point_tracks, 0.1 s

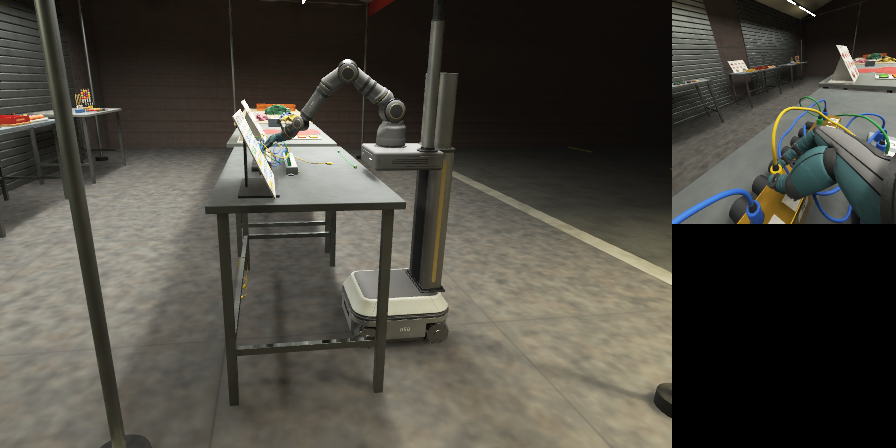R -340 -357 2044, -69 71 -11, -39 -24 89, 2, tips 12 30 105, 14 51 106, 5 38 53. Base. Camera 1203, 2 -95 -31
0: (280.9, 129.8, 2.057)
1: (263.6, 147.6, 2.034)
2: (262.4, 147.2, 2.054)
3: (0.012, 0.030, 0.105)
4: (0.014, 0.051, 0.106)
5: (0.005, 0.038, 0.053)
base: (0.000, 0.000, 0.000)

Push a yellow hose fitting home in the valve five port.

0: (280.9, 130.7, 2.058)
1: (263.5, 148.4, 2.036)
2: (262.5, 148.1, 2.054)
3: (0.014, 0.039, 0.101)
4: (0.015, 0.041, 0.102)
